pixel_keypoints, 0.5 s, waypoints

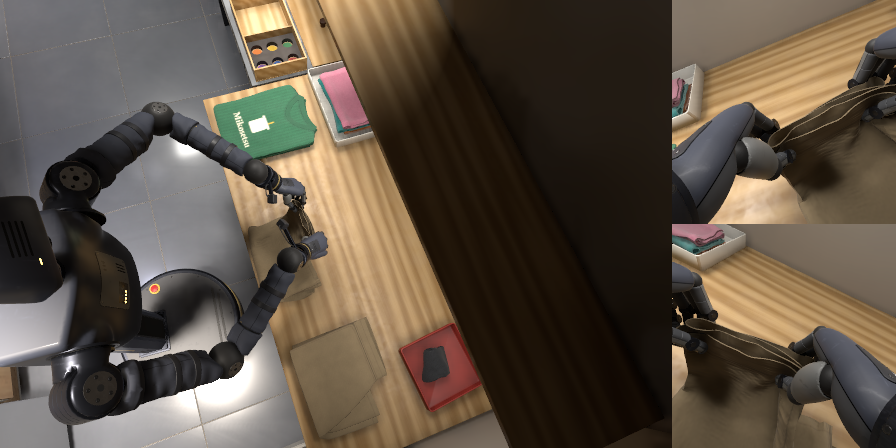R -87 52 1309, -25 1 97, 90 -35 24, 0, tips 14 44 122, 22 57 125, 3 57 125, -12 51 121, -27 53 109. L -136 -53 1345, 0 62 78, -93 29 -23, 0, tips 18 -43 123, 20 -58 126, 3 -52 124, -13 -49 122, -27 -51 109. Base. Camera 2136, 7 -31 -95

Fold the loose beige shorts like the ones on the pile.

R477525493467525494474521494t507534479i497478489m501487494r500500500l500500500 L452438495454476496459474496t503464478i499526487m501509495r500500500l500499500 B497500500
